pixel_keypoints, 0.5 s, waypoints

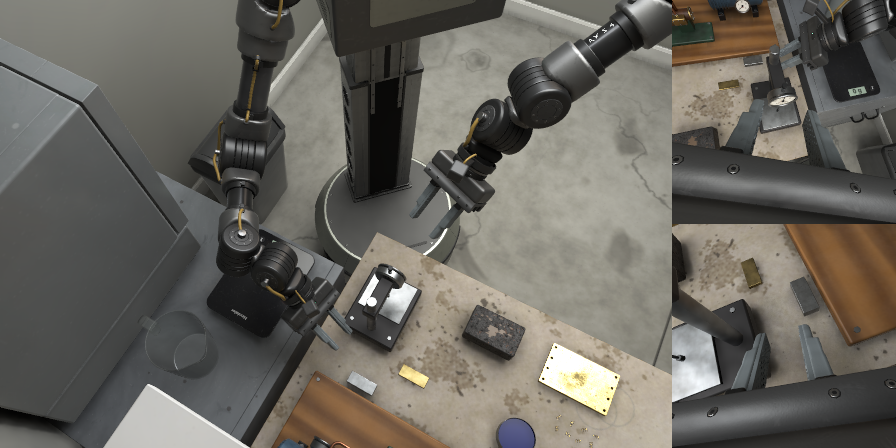R 7 230 1122, 59 71 37, -65 70 -30, 32. L 162 -4 976, -49 73 48, -60 -68 42, 43. Camera 1180, -5 -44 -90

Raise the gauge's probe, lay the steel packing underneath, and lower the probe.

R474672474521702481509735479 L605464534559521533577549542
